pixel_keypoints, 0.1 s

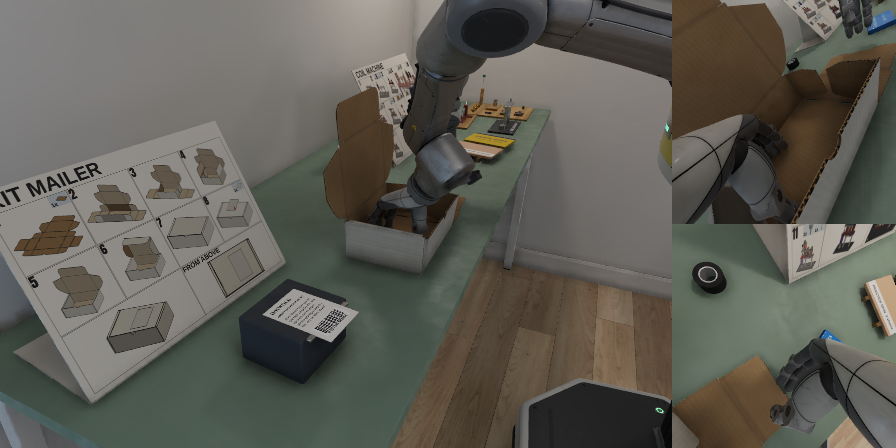R 260 -138 1245, -5 96 -27, 10 28 96, 27, tips 15 29 134, 25 72 136, 6 72 135, -11 73 132. L 132 39 1006, -1 89 45, 59 37 -72, 77, tips 11 -4 134, 25 -98 136, 6 -96 135, -12 -98 131. Base. Camera 1282, 0 -89 -45

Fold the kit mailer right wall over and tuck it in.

R599368518602427521600435514t500501500i500500500m500501500r500500500 L566454503581549501547520505t500499500i499500500m500495502r500500500 B500500500
